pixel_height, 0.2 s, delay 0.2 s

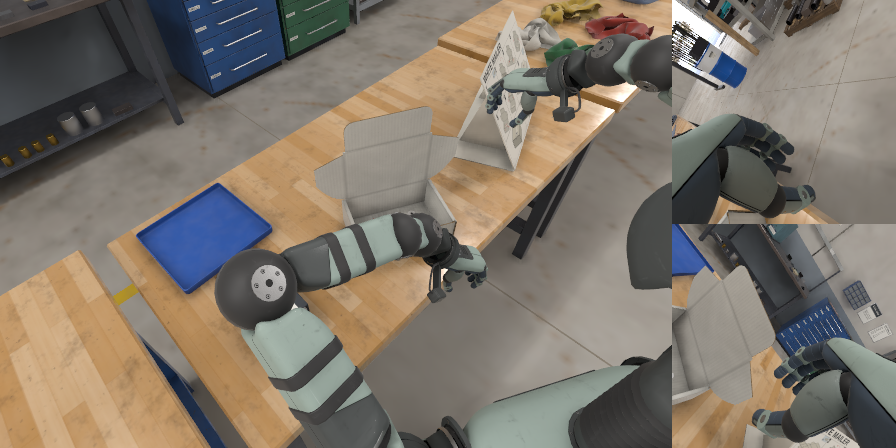R 288 464 648, -11 97 20, -69 -22 69, 36, tips 13 15 104, 18 64 105, 3 64 105, -11 64 102. L 195 676 406, 0 100 1, -97 1 -22, 35, tips 12 -16 104, 18 -64 105, 3 -64 105, -11 -64 103. Base. Camera 814, -5 76 65, 100 7 0

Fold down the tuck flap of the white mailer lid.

R467108344507520506500t500500500i499500500m500500500r500500500 L417258127513497501501t500500500i500500500m500500500r500500500 B500500500
